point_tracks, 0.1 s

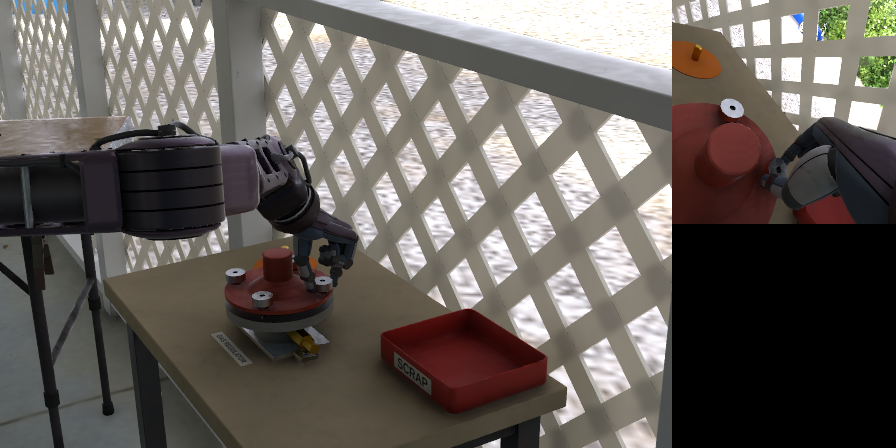R -16 73 1269, 3 93 36, 72 -27 64, 7, tips 20 27 104, 12 56 105, 6 38 53, -8 36 47, -18 35 43. Base. Camera 613, -3 -93 -36
0: (318.5, 191.4, 1.226)
1: (314.3, 284.6, 1.260)
2: (330.1, 278.0, 1.278)
3: (0.020, 0.027, 0.104)
4: (0.012, 0.056, 0.105)
5: (0.006, 0.038, 0.053)
6: (-0.008, 0.036, 0.047)
7: (-0.018, 0.035, 0.043)
base: (0.000, 0.000, 0.000)

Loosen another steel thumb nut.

0: (316.1, 189.0, 1.229)
1: (313.5, 280.9, 1.267)
2: (324.6, 275.8, 1.280)
3: (0.013, 0.064, 0.081)
4: (0.022, 0.012, 0.076)
6: (-0.009, 0.036, 0.047)
7: (-0.018, 0.035, 0.042)
base: (0.000, 0.000, 0.001)
